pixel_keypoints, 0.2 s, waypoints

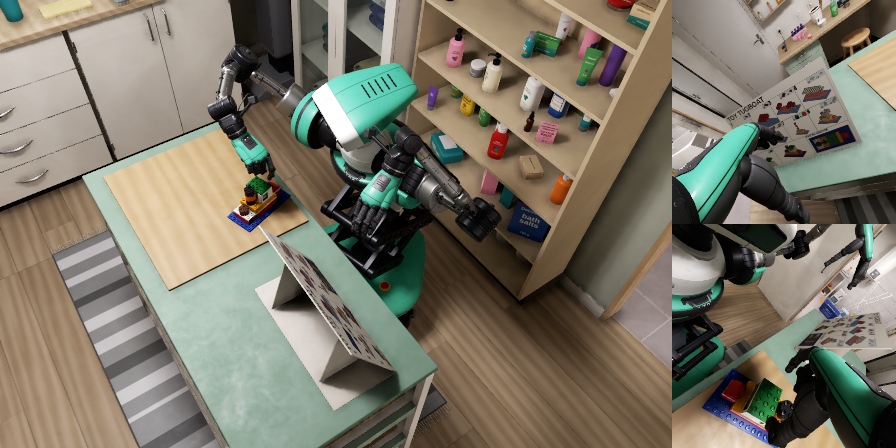R -229 -158 1731, -4 61 79, 79 51 -35, 47, tips 15 4 120, 15 89 121, 6 44 70, -10 42 61, -22 40 54. L 88 -22 1481, -2 64 77, 66 -58 49, 96, tips 15 12 123, 21 -106 124, 4 -106 125, -13 -107 122, -28 -104 102. Base. Camera 1412, 1 -63 -78

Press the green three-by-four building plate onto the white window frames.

R428360494423397493438411495t500501501i500500500m500500504r500499503l501499503 L536437500t500500500 B500500500
